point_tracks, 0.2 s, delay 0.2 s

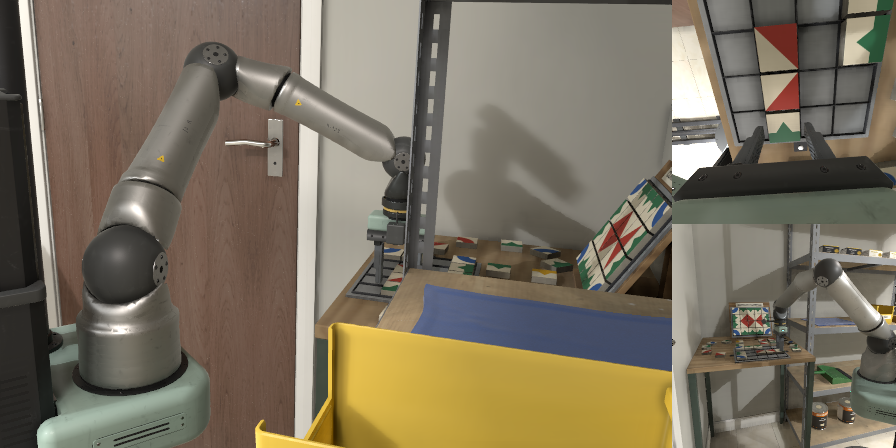R 113 100 1200, -3 96 26, 96 10 -25, 56. Base. Camera 443, 3 -96 -27
0: (399.5, 214.1, 1.168)
1: (375.8, 274.4, 1.210)
2: (416.4, 279.3, 1.190)
base: (0.000, 0.000, 0.000)

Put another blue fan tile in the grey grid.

0: (428.1, 212.6, 1.115)
1: (402.3, 276.0, 1.155)
2: (445.3, 280.6, 1.138)
